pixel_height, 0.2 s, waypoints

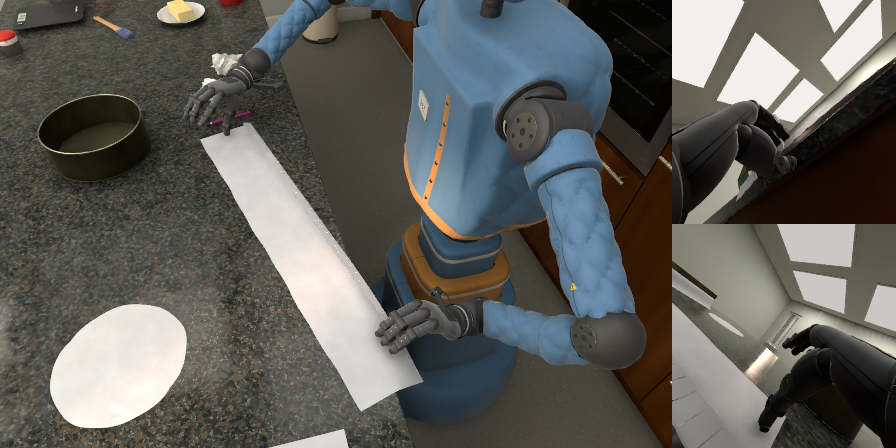R -306 739 995, -37 68 -63, -35 -73 -59, 96, tips 17 -13 120, 29 106 123, 6 107 125, -18 107 121. L 82 796 447, -86 21 -47, 18 98 10, 20, tips 17 -29 124, 25 -65 125, 6 -66 125, -14 -64 121. Camera 794, -1 74 67, 100 1 0

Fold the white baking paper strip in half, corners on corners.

R213126053500500500500t499496498r500500500 L386337000500500500492t500495500i499505500m500505500r500505500
